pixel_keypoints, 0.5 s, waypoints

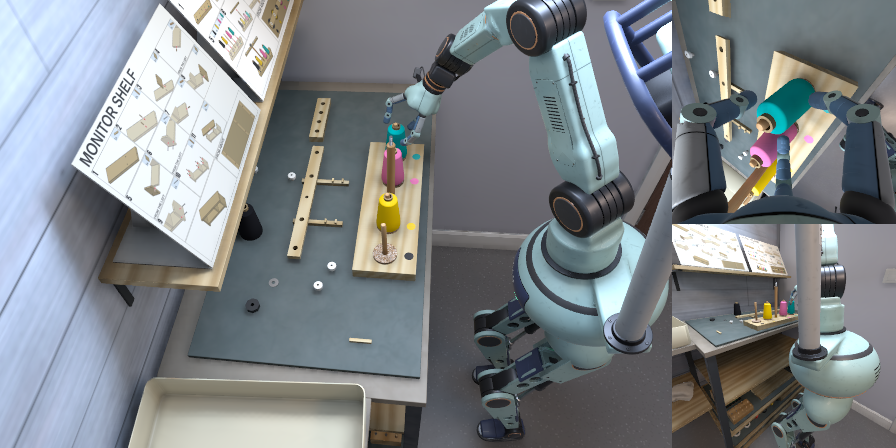R 172 -251 1516, -42 56 72, 84 53 8, 69, tips 0 -43 146, 34 20 146, -39 22 147. Base. Camera 2053, -8 -61 -79

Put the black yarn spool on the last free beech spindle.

R589287465548323467580354467t500496500i505502500m498502500 B500500500
